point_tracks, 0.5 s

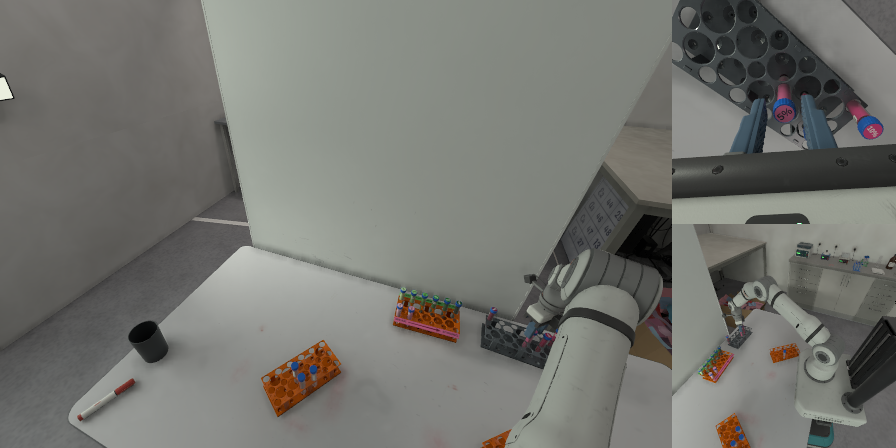R 607 330 882, 0 81 58, 94 -20 28, 32. Base. Camera 872, 0 -82 -57
0: (549.9, 305.2, 0.813)
1: (526.6, 333.2, 0.875)
2: (539.3, 328.1, 0.889)
base: (0.000, 0.000, 0.000)

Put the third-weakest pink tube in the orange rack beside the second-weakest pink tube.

0: (551.4, 302.6, 0.807)
1: (530.1, 330.1, 0.872)
2: (538.5, 326.7, 0.881)
